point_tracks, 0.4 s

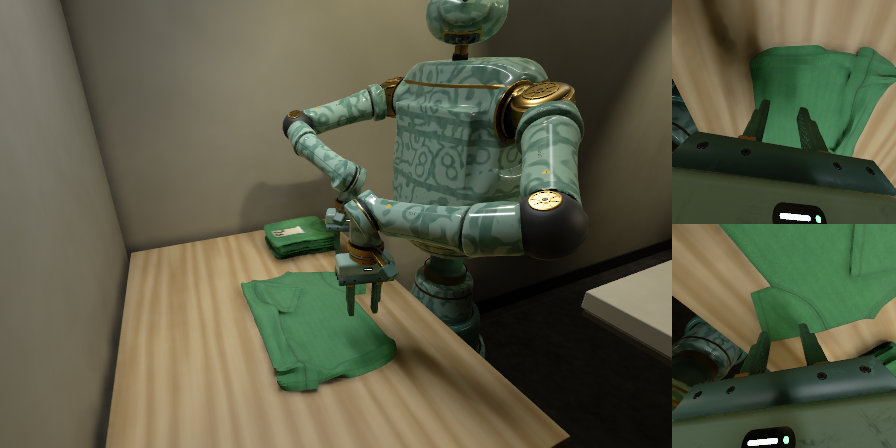R 31 78 971, 0 92 40, -100 -2 5, 41. L 55 174 749, -1 91 40, -98 7 -18, 39. Base. Camera 560, 0 -92 -40
0: (347.1, 210.6, 0.923)
1: (357.8, 252.4, 0.969)
2: (335.2, 251.8, 0.972)
10: (364.2, 255.9, 0.700)
11: (347.7, 308.1, 0.743)
12: (375.2, 305.0, 0.754)
base: (0.000, 0.000, 0.000)

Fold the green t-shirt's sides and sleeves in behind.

0: (355.7, 218.5, 0.939)
1: (365.2, 259.3, 0.984)
2: (344.1, 258.3, 0.990)
10: (376.1, 262.8, 0.726)
11: (361.3, 314.4, 0.765)
12: (384.6, 308.5, 0.784)
